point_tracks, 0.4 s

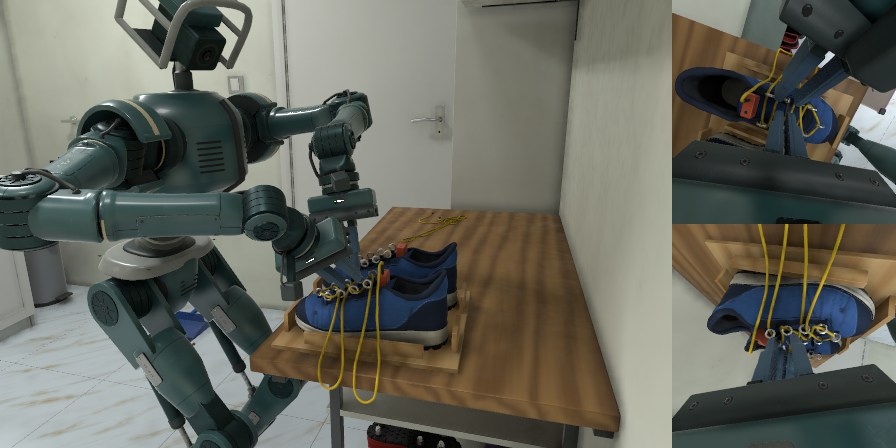R 18 86 841, 55 48 68, -82 44 36, 19. L 26 67 875, 15 99 -3, -96 15 23, 4. Base. Camera 435, -3 -96 -27
0: (302.3, 242.0, 0.760)
1: (356.0, 270.9, 0.834)
2: (336.3, 280.4, 0.848)
10: (340.1, 192.7, 0.878)
11: (343.5, 263.5, 0.877)
12: (357.3, 261.6, 0.872)
base: (0.000, 0.000, 0.000)

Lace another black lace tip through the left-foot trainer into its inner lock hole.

0: (322.5, 237.6, 0.736)
1: (367.5, 274.3, 0.816)
2: (341.9, 279.8, 0.831)
10: (349.2, 188.4, 0.881)
11: (358.0, 258.3, 0.880)
12: (369.2, 256.2, 0.873)
